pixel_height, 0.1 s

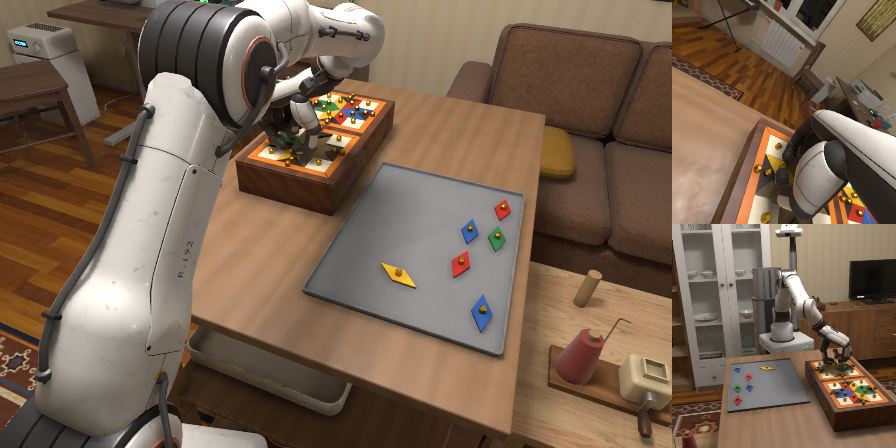R -83 493 842, 1 100 0, -83 1 56, 5, tips 24 48 155, 25 86 157, 9 62 105, -14 57 94, -31 56 84. Base. Camera 578, 2 63 77, 100 -3 0

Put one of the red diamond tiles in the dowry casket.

R293145102500500500501t500500500i500500500m500500500r500500500l500501499 B500500500
